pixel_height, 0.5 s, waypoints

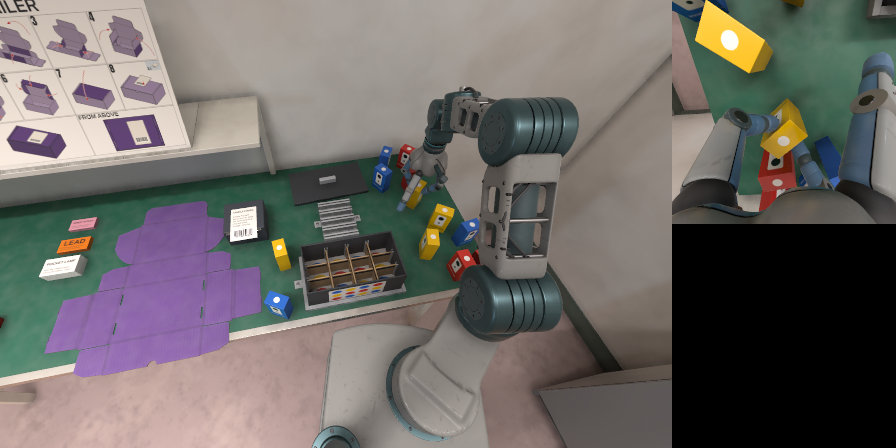R 266 659 591, 0 100 0, -79 0 61, 27, tips 0 -23 157, 120 0 142, 0 24 157, -120 0 142. Base. Head 6 56. Camera 743, 0 83 56, 100 0 0

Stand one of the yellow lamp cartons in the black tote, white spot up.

R419181110500500500485t500511495i487500510m500484492r513500510 B500500500 E499499
